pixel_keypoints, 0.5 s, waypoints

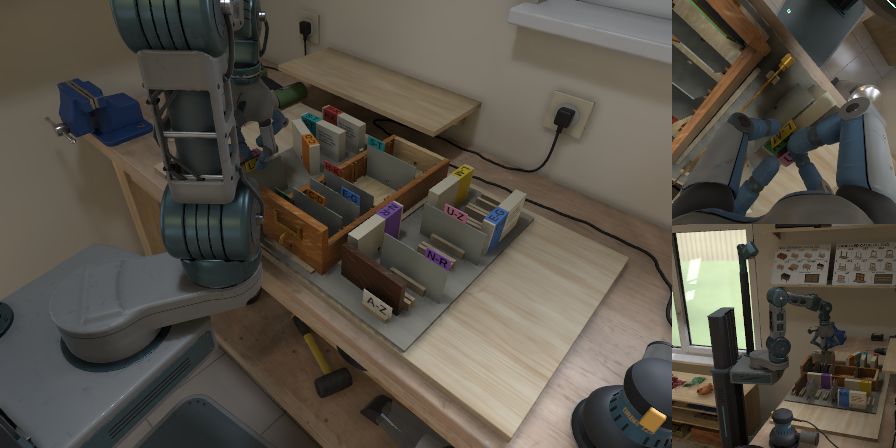R -160 -130 887, -1 76 65, -73 -46 51, 21, tips 0 -20 157, 21 0 124, 0 20 157, -21 0 124. Base. Camera 604, 2 -76 -65

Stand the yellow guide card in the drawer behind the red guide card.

R410314500421402506414397494t500512499i500500501m500490499r500500501 B500500500
